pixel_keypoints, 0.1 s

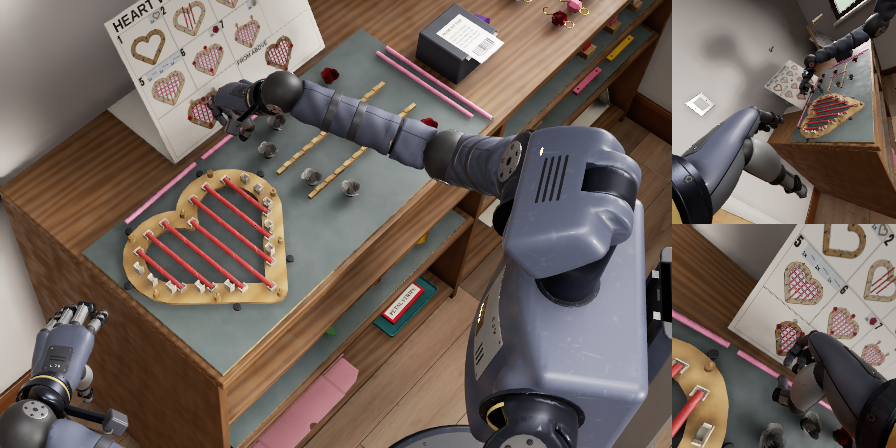R -201 -179 2019, -10 52 85, -75 -60 28, 7, tips 17 31 106, 18 62 107, 6 43 75, -10 40 66, -21 39 60. L -345 186 1508, 3 18 98, -10 98 -18, 96, tips 15 12 123, 21 -106 124, 4 -106 125, -13 -107 122, -28 -104 102. Camera 1621, 5 -56 -83

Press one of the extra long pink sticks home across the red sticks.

R399296504401360504394350503t500500500i500500500m500500500r500500500l500500500 L234686500
